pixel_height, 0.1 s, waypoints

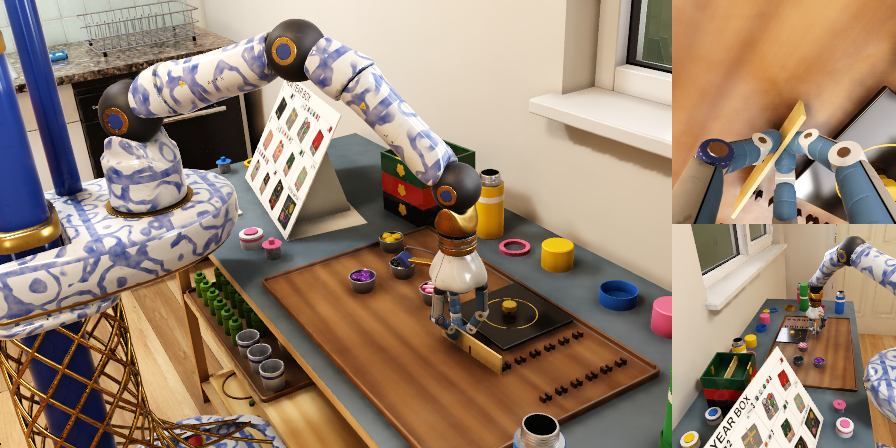R 144 688 1004, 0 100 -1, 84 1 54, 0, tips 0 -10 146, 6 4 145, -4 4 146. Base. Camera 725, -4 43 90, 100 8 0

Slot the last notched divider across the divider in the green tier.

R458329037500500500534t500528481i468481470m530481469 B500500500
